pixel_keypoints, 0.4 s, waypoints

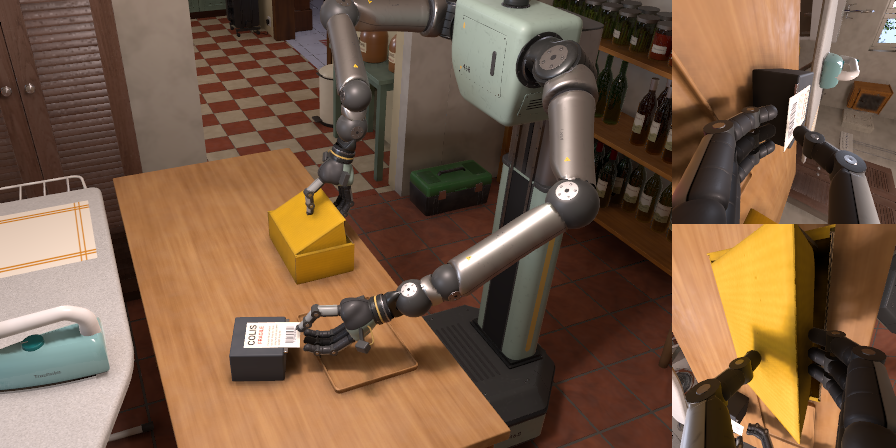R -33 -35 1649, -31 86 40, 87 9 49, 53, tips 0 -35 145, 23 35 147, 0 35 147, -23 35 146. L -58 228 1337, -92 34 19, -39 -76 -52, 19, tips 0 20 145, 23 -17 147, 0 -17 147, -23 -17 147. Base. Camera 998, 0 -84 -54

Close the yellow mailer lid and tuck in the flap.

R496423502479488511501485505t500504499i500498500m500498499r500500500 L518636500463654501469669499t500500501i500499500m500501500r500501500 B500500500
